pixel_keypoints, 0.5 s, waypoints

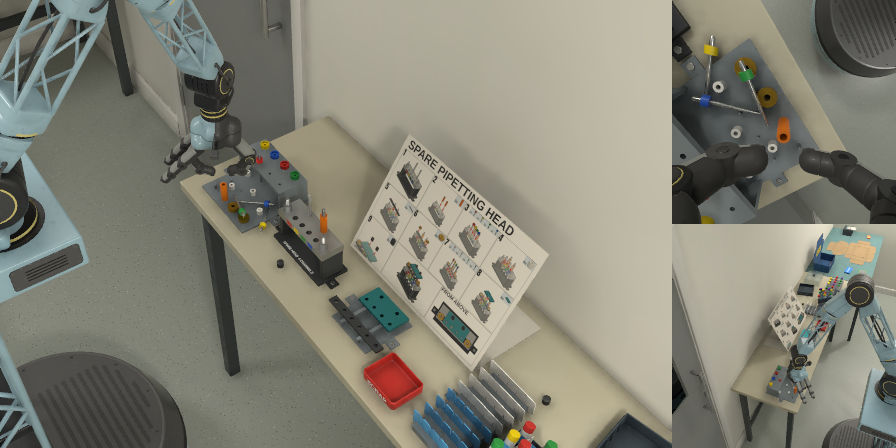R -266 -118 2070, 0 69 72, -100 0 0, 26, tips 0 -26 158, 30 125 157, 0 24 160, -30 125 157. Base. Camera 1509, 0 -69 -72

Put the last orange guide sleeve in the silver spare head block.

R383390519396447518380447518t500500501i500500500m500500500r500500500 B500500500
